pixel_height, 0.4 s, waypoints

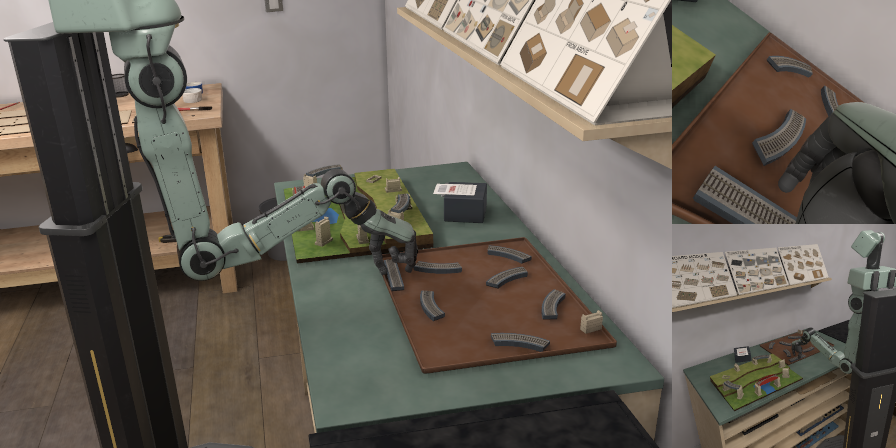R 91 843 1571, 2 100 0, 100 -2 3, 25, tips 19 26 148, 20 86 150, 8 52 89, -14 48 80. Base. Camera 876, -3 42 91, 100 6 0

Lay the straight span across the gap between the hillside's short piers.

R407265033500500500499t500500500i500500500m500500500r500500500 B500500500
